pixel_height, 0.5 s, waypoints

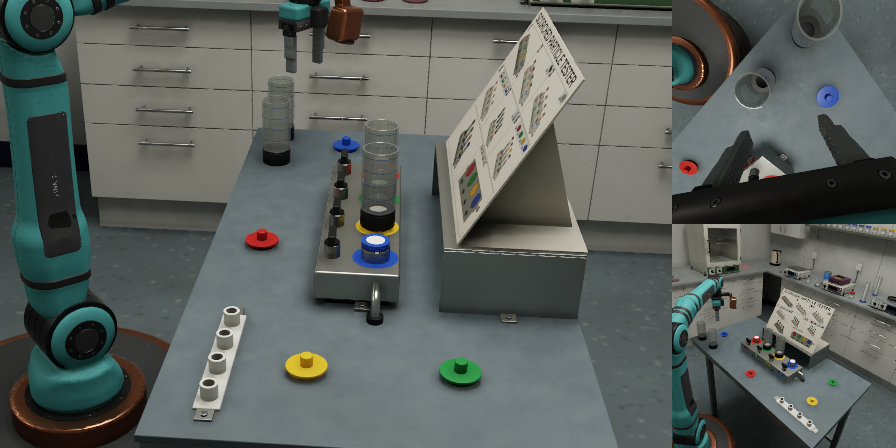R -51 541 1840, 0 100 -1, 57 1 82, 78. Base. Camera 753, 1 44 90, 100 -2 0

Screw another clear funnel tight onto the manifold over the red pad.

R280063169501454501500 B500500500
